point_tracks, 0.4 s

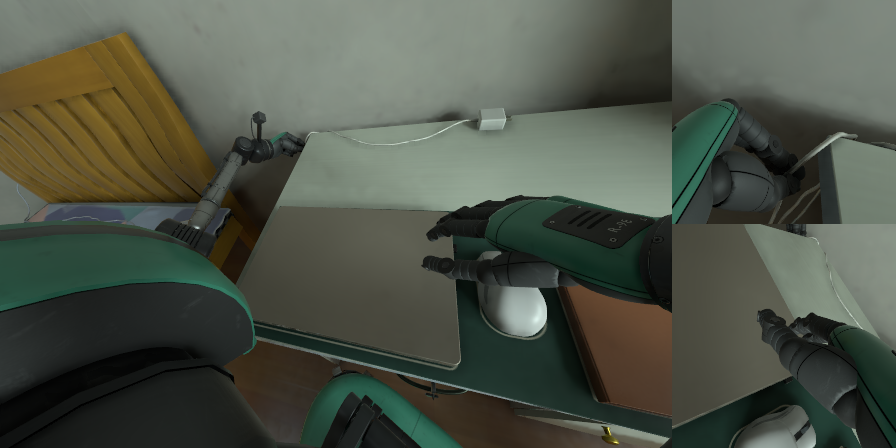R 171 63 249, 17 56 81, -44 -69 58, 24, tips 69 87 86, 31 122 114, 6 131 120, -20 123 116, -44 104 100. L -95 -252 756, 89 18 41, 14 75 -65, 0, tips 14 -40 125, 24 -45 124, 7 -50 127, -10 -43 56, -22 -42 51. Base. Head 39 35. Camera 1106, -22 -61 -76
0: (556.7, 215.7, 0.152)
1: (506.6, 297.1, 0.236)
2: (473.2, 263.7, 0.262)
3: (0.069, 0.087, 0.086)
4: (0.031, 0.122, 0.114)
5: (0.006, 0.131, 0.120)
6: (-0.020, 0.123, 0.116)
7: (-0.044, 0.104, 0.100)
10: (270.8, 136.1, 0.707)
11: (307.0, 149.8, 0.750)
12: (306.6, 146.7, 0.763)
13: (0.014, -0.040, 0.125)
14: (0.024, -0.045, 0.124)
15: (0.007, -0.050, 0.127)
16: (-0.010, -0.043, 0.056)
17: (-0.022, -0.042, 0.051)
base: (0.000, 0.000, 0.000)
head: (0.684, 0.619)

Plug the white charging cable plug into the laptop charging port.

0: (556.8, 215.8, 0.152)
1: (506.6, 297.0, 0.236)
2: (473.2, 263.8, 0.261)
4: (0.030, 0.122, 0.115)
5: (0.005, 0.131, 0.120)
7: (-0.045, 0.104, 0.100)
10: (260.1, 122.1, 0.664)
11: (298.5, 139.0, 0.710)
12: (298.3, 135.9, 0.723)
13: (0.017, -0.058, 0.119)
14: (0.022, -0.041, 0.122)
15: (0.005, -0.039, 0.122)
16: (-0.010, -0.042, 0.056)
17: (-0.021, -0.042, 0.051)
